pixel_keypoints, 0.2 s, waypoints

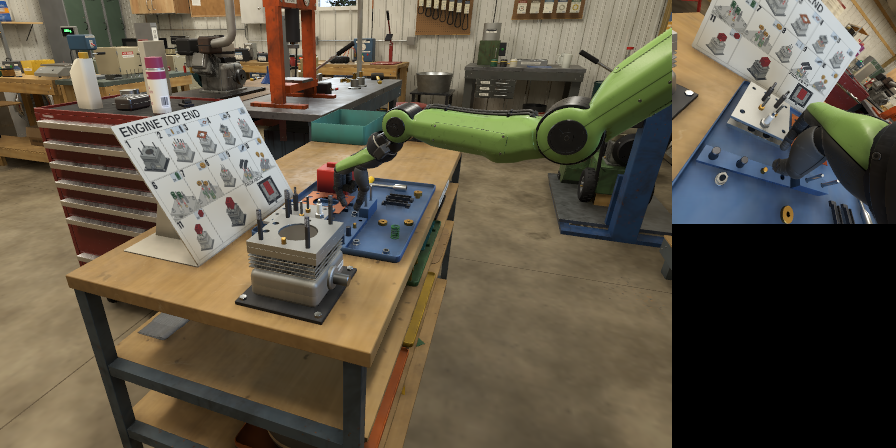R 33 -47 942, -1 88 48, -83 -28 48, 8, tips 16 30 125, 15 63 125, 7 43 74, -10 40 66. Base. Camera 1240, -1 -91 -42

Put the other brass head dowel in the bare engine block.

R519406505521483506513479502t500500500i500500500m500499500r500500499 B500500500
